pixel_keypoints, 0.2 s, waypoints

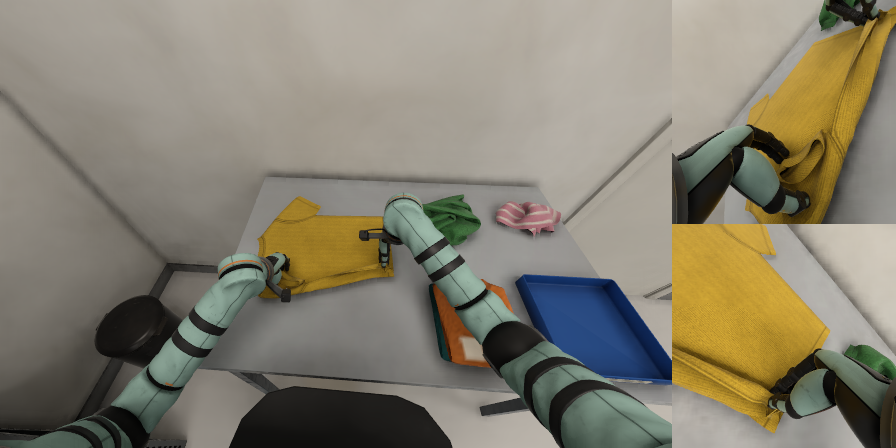R 127 100 671, -2 91 42, 7 -42 91, 0, tips 13 32 105, 18 41 105, 3 40 105. L -141 139 651, 1 65 76, -17 75 -64, 48, tips 12 -9 104, 18 -69 105, 3 -69 105. Base. Camera 605, -1 -65 -76

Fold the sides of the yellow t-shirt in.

R551493500547559495546551505t505535480i496477486m501489493 L436539501442593506449563496t500495500i500505500m500505500
